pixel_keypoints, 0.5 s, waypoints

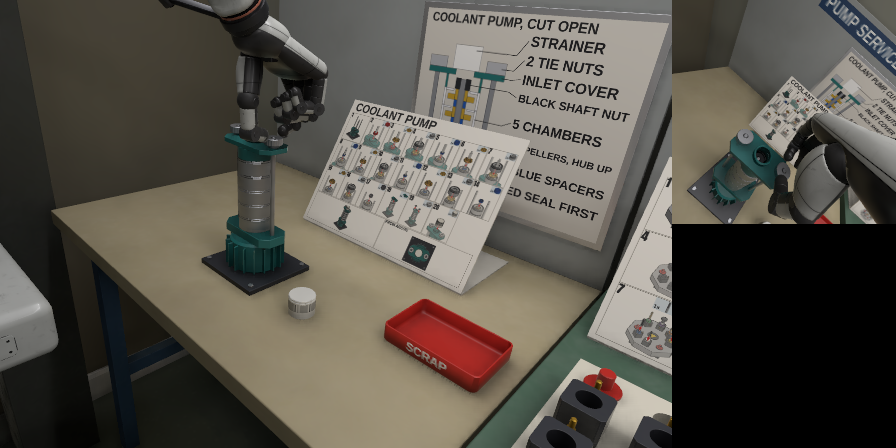R -100 -134 768, -6 91 41, 58 -30 75, 14, tips 24 41 155, 24 92 157, 9 62 106, -14 57 94, -31 55 85. Base. Camera 457, 7 -91 -41

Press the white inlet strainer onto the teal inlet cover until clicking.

R439260500435379498441372504t499499500i500500500m500500500r500500500l501500499
